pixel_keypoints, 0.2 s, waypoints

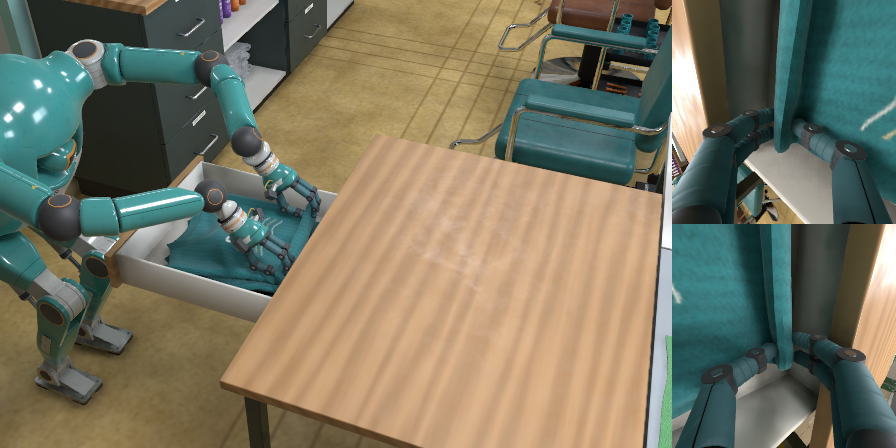R -125 103 1662, 61 70 38, 75 -37 -55, 16, tips 0 -16 145, 12 16 146, -12 17 147. L -69 -29 1823, 60 70 38, -76 36 54, 16, tips 0 17 145, 12 -16 147, -12 -17 147. Base. Camera 1211, 1 -77 -64

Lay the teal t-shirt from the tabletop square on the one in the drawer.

R409513501440572501453561498t500495501i500502501m500501500 L441431501467487501480476498t500504500i500497500m500499500
